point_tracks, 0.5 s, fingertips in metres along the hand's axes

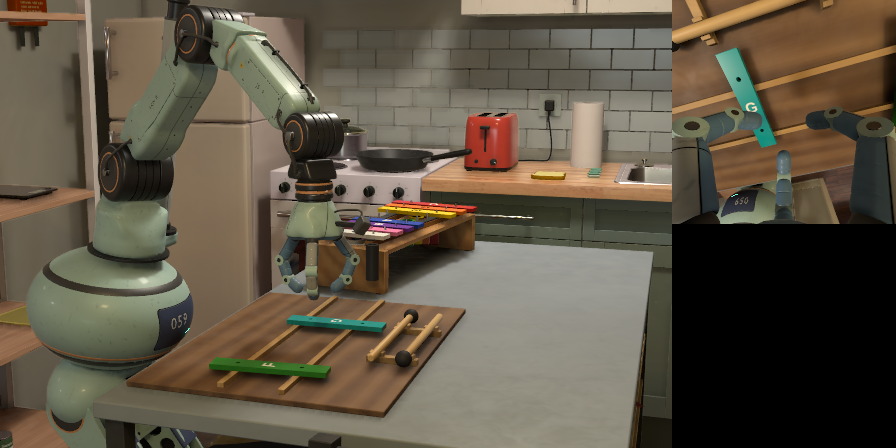R -32 110 1577, 1 99 15, -90 8 -43, 53, tips 0 -35 136, 30 17 136, -30 17 136. Base. Camera 483, -1 -98 -19
0: (313.6, 217.2, 1.559)
1: (335.5, 289.1, 1.592)
2: (293.9, 294.0, 1.561)
3 thumb: (0.000, -0.035, 0.136)
4 index: (0.030, 0.017, 0.136)
5 middle: (-0.030, 0.017, 0.136)
base: (0.000, 0.000, 0.000)

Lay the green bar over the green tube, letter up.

0: (286.4, 245.3, 1.449)
1: (310.2, 323.1, 1.478)
2: (262.7, 327.0, 1.453)
4 index: (0.029, 0.017, 0.136)
5 middle: (-0.031, 0.018, 0.136)
